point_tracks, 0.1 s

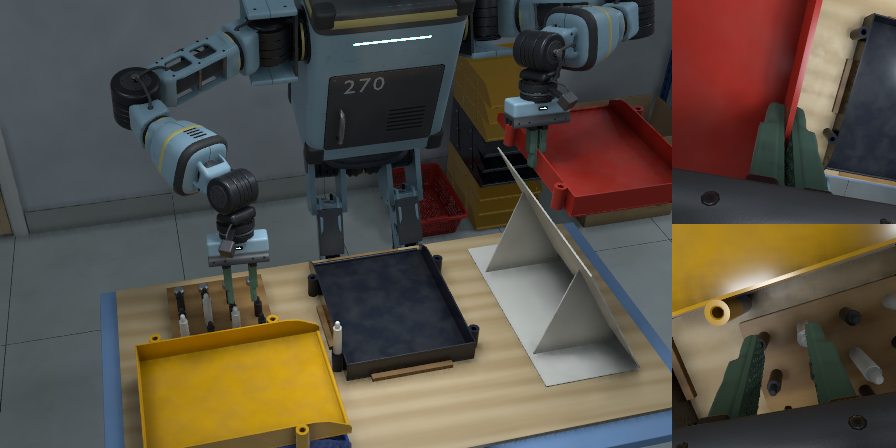R -177 133 1645, 4 92 38, -99 9 -12, 32. L 377 -121 1652, 6 92 38, -97 14 -19, 3. Base. Camera 1240, 0 -80 -60
0: (235.8, 235.2, 1.599)
1: (254.8, 292.4, 1.648)
2: (227.3, 295.2, 1.642)
10: (536.6, 97.0, 1.606)
11: (528.9, 159.8, 1.649)
12: (540.1, 158.3, 1.654)
base: (0.000, 0.000, 0.000)

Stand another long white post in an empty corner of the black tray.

0: (229.0, 238.9, 1.611)
1: (248.0, 295.6, 1.660)
2: (220.7, 298.3, 1.654)
10: (535.9, 96.5, 1.605)
11: (529.7, 159.2, 1.649)
12: (539.7, 157.8, 1.653)
